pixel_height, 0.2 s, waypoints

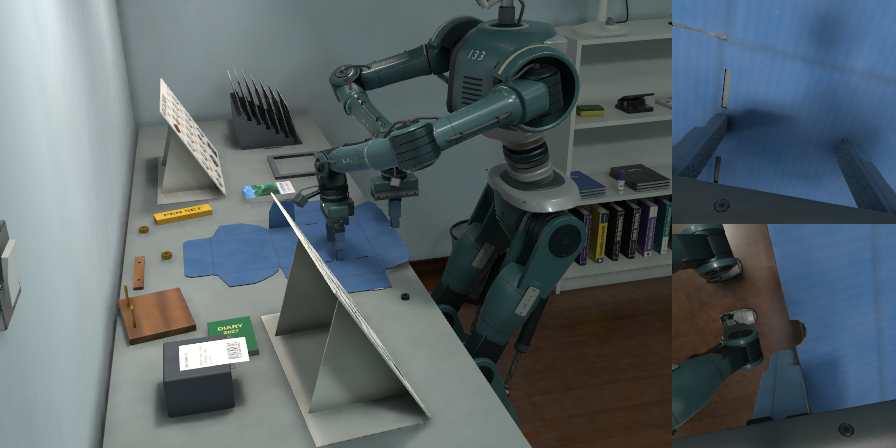R 117 769 1757, 1 100 -1, -98 0 -19, 0. L -32 771 1638, 0 100 0, -20 0 98, 99. Base. Camera 786, -2 40 92, 100 4 0

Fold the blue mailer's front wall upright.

R391223013500500500500 L336250001499500499501 B500500500
